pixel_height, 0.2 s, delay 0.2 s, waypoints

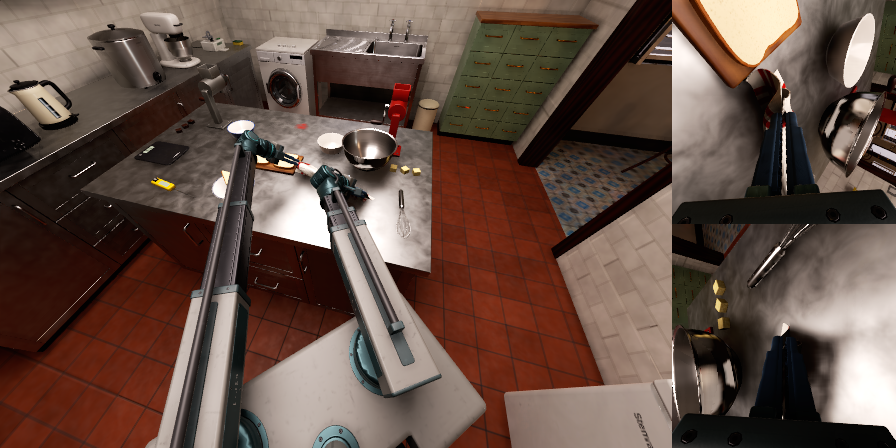R 105 618 646, 60 68 42, -41 72 -56, 2. L -181 618 854, 60 68 43, 41 -72 56, 4. Camera 703, 0 78 62, 100 0 0

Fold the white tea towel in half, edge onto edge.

R358201062486500511498 L292168062486500510503
